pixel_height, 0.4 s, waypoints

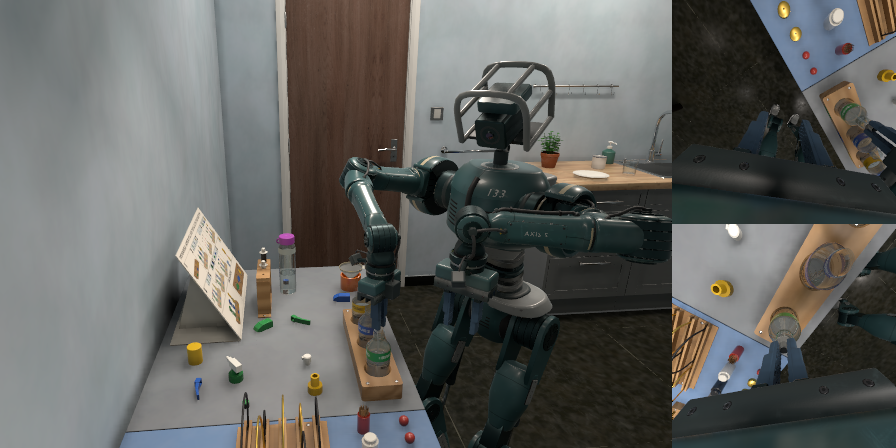R 102 587 987, 1 100 -2, 62 1 79, 11. L 253 505 851, 0 100 0, -78 -1 62, 44. Base. Camera 753, 0 33 94, 100 -1 0

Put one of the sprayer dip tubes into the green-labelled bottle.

R378324160500500500497 L460322247 B500500500
